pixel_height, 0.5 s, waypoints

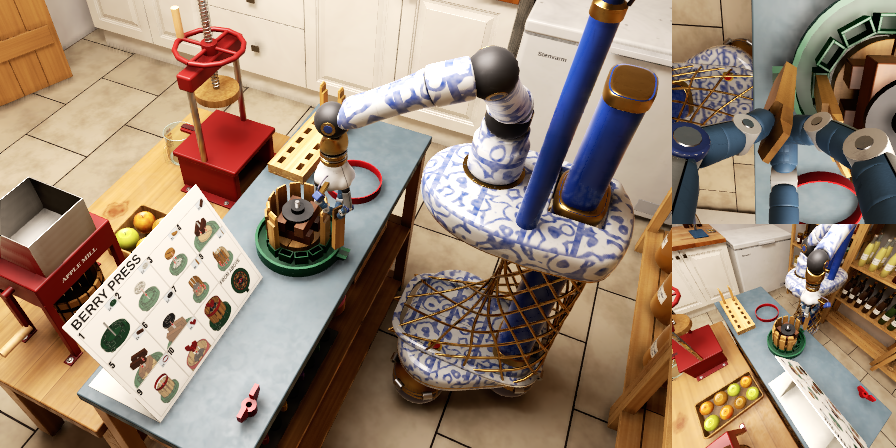R 14 971 932, 5 100 -6, -61 8 79, 4, tips 0 -15 147, 6 4 145, -7 4 146. Base. Camera 1164, 1 74 67, 100 -1 0

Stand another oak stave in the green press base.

R315213180499500500496t500510496i496491496m505492495 B500500500
